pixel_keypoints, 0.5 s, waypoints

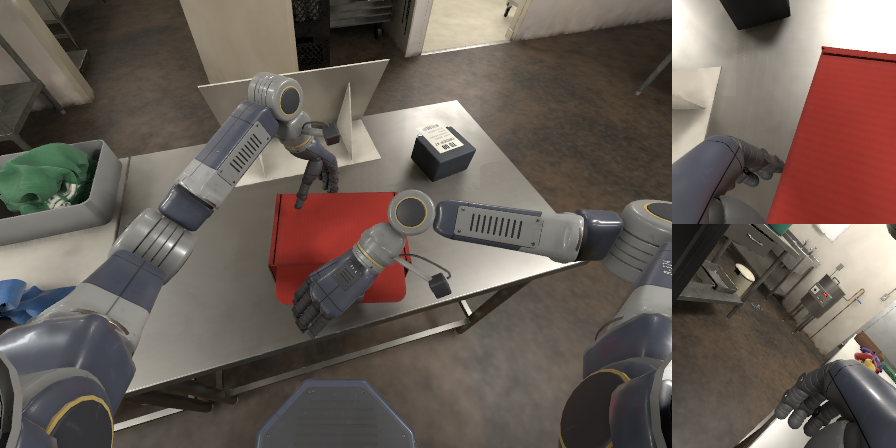R -18 167 515, -29 65 71, -72 34 -61, 45, tips 15 16 124, 21 76 125, 4 76 126, -13 76 122, -27 78 109. L -41 -61 659, -13 85 51, -63 33 -71, 96, tips 15 11 124, 21 -102 126, 4 -104 126, -12 -104 122, -28 -103 103. Base. Head 0 55. Camera 604, 0 -57 -82

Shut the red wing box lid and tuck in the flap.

R509591502500629499475656505t500502500i500499500r500500500l500500500 L496369524464452482498449499t500500500i500498499m500501500r500500500l500500500 B500500500
